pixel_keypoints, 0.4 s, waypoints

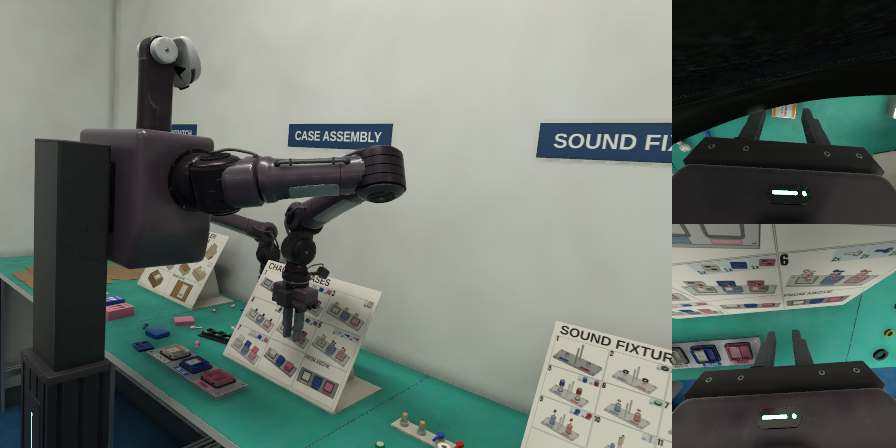R -106 266 1109, -8 99 11, 76 14 -64, 23. L -227 308 1642, 5 98 19, 54 14 -83, 52. Base. Camera 550, 8 -99 -12

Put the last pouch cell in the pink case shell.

R459590500 L434587502440639502432630502 B500500500
